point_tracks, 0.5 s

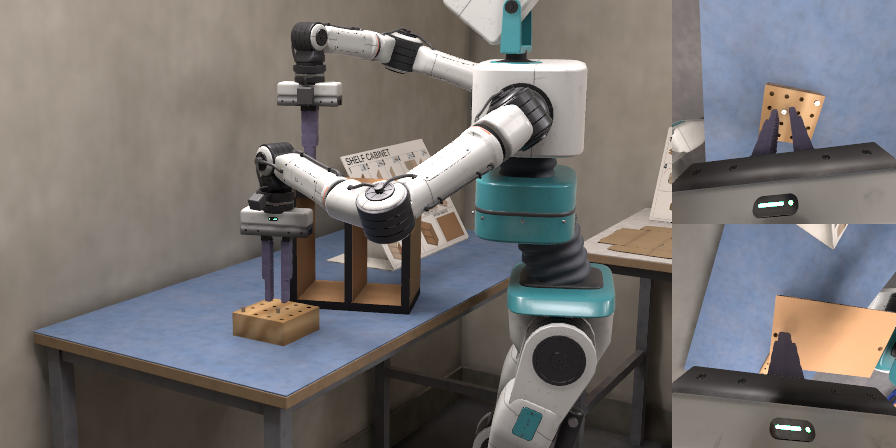R -55 -133 2109, 0 98 21, 97 5 -22, 0. L -111 134 1887, 0 98 21, -97 -5 22, 20. Base. Camera 605, 0 -98 -21
0: (308.9, 103.2, 2.084)
1: (304.7, 159.9, 2.111)
2: (313.8, 160.2, 2.107)
10: (276.0, 231.9, 1.862)
11: (266.4, 293.0, 1.892)
12: (286.6, 294.4, 1.883)
base: (0.000, 0.000, 0.000)

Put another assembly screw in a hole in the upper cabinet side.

0: (326.4, 93.4, 2.188)
1: (321.9, 147.5, 2.215)
2: (331.1, 147.8, 2.211)
10: (276.4, 241.8, 1.867)
11: (271.8, 302.9, 1.895)
12: (282.0, 303.6, 1.890)
